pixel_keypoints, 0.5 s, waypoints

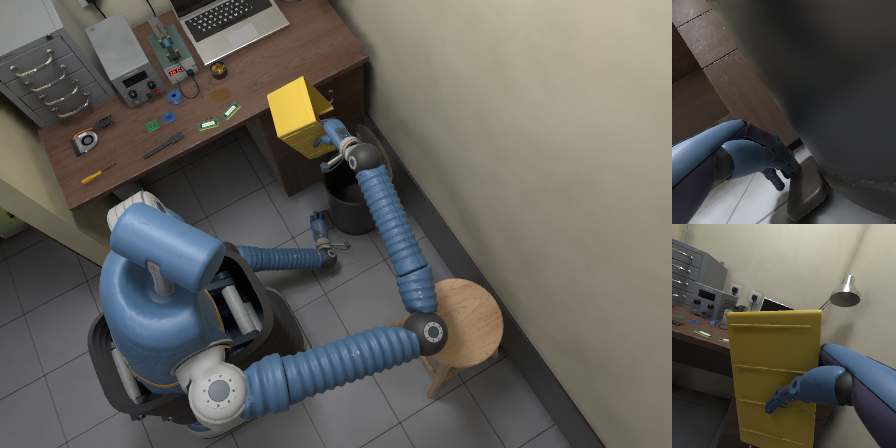R -60 -249 1557, -49 9 87, -23 -97 -3, 0, tips 14 33 145, 24 48 143, 6 47 141, -11 46 137. L -64 -22 2305, -2 -36 93, 37 87 34, 0, tips 15 -51 141, 24 -47 142, 5 -52 143, -11 -42 137. Camera 2155, -6 -36 -93

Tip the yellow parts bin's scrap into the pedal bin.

R511366528488384521487375521t502529494i496487494m500493496r501497498 L485506502486494502484488502t501503501i499504498m500506498r500500500
